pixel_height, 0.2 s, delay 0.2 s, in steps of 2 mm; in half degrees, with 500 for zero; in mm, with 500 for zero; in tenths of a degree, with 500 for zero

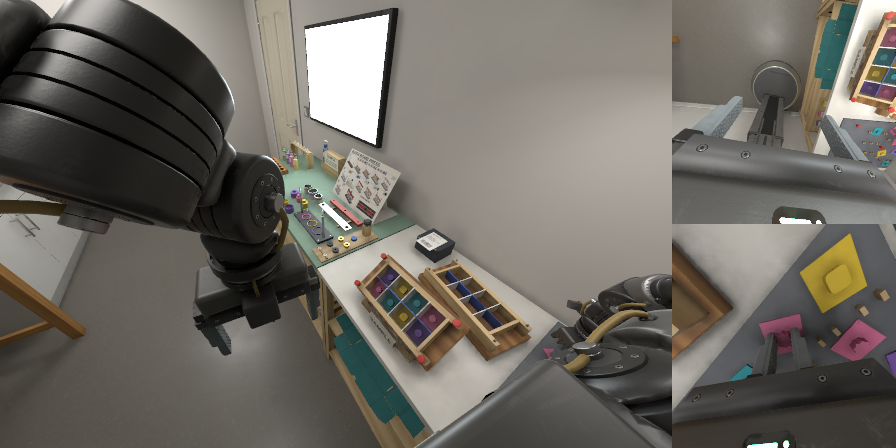R 656 701 289, 0 100 0, 100 0 -4, 20. L -90 302 164, 0 100 0, 91 0 40, 110. Base. Camera 1586, 0 60 80, 100 0 0

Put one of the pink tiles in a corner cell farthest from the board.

R564351453500499500480 L271325642 B500500500
